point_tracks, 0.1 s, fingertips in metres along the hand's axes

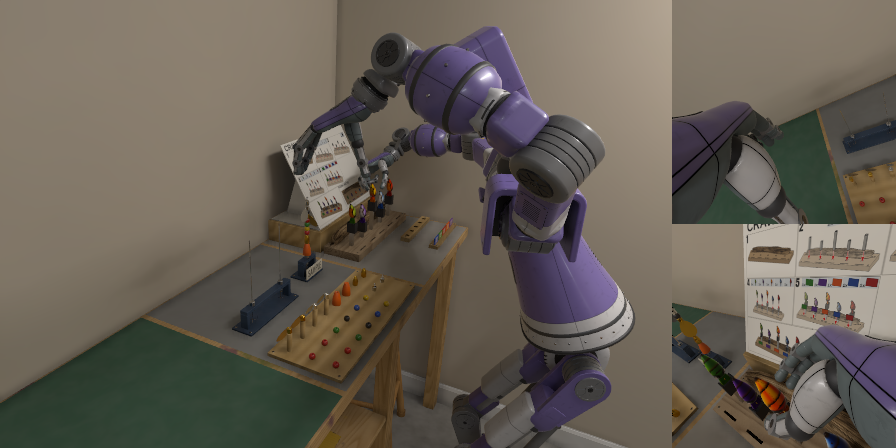R 134 -133 1708, -3 91 -42, -99 4 16, 38, tips 15 21 124, 24 73 125, 6 73 125, -10 40 66. L -4 -100 891, -3 92 38, 98 11 -19, 96, tips 15 12 123, 21 -106 124, 4 -106 125, -13 -107 122. Base. Camera 711, 3 -92 -38
0: (373.2, 155.7, 1.758)
1: (381.5, 184.6, 1.704)
2: (365.0, 185.4, 1.713)
3 thumb: (0.015, 0.021, 0.124)
4 index: (0.024, 0.073, 0.125)
5 middle: (0.006, 0.073, 0.125)
6 ring: (-0.010, 0.040, 0.066)
10: (334.3, 100.8, 0.845)
11: (364.0, 170.7, 0.880)
12: (301.9, 165.2, 0.902)
13 thumb: (0.015, 0.012, 0.123)
14 index: (0.021, -0.106, 0.124)
15 middle: (0.004, -0.106, 0.125)
16 ring: (-0.013, -0.107, 0.122)
base: (0.000, 0.000, 0.000)

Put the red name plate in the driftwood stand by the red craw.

0: (373.7, 145.6, 1.736)
1: (381.3, 176.1, 1.691)
2: (364.8, 176.3, 1.699)
6 ring: (-0.010, 0.040, 0.065)
10: (334.4, 100.8, 0.845)
11: (364.0, 170.7, 0.880)
12: (302.0, 165.2, 0.902)
